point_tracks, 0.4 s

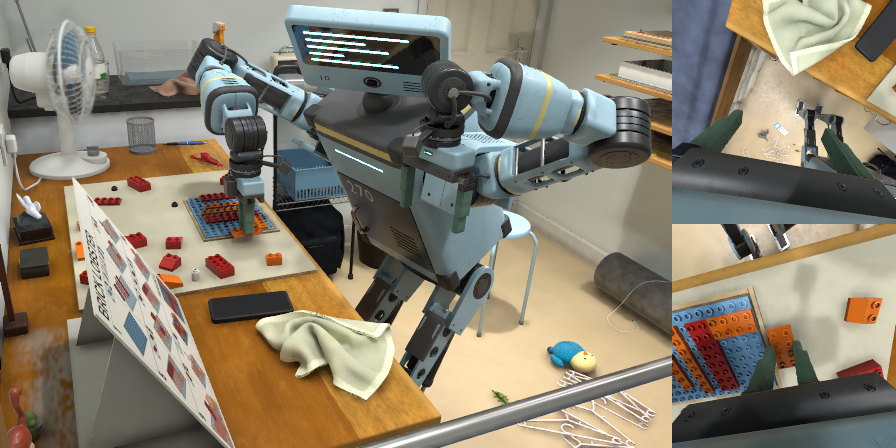R -196 2 1385, -5 90 42, 40 41 -82, 25. L 158 -20 1046, -5 91 42, -61 -36 71, 110. Base. Camera 645, 5 -91 -42
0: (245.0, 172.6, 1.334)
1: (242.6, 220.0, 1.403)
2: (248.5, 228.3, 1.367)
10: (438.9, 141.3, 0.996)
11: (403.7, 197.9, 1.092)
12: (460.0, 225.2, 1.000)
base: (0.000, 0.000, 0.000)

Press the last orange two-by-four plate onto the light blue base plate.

0: (235.0, 158.3, 1.331)
1: (233.3, 209.0, 1.388)
2: (239.4, 211.7, 1.377)
10: (439.0, 141.2, 0.996)
11: (403.7, 197.8, 1.092)
12: (460.0, 225.2, 1.000)
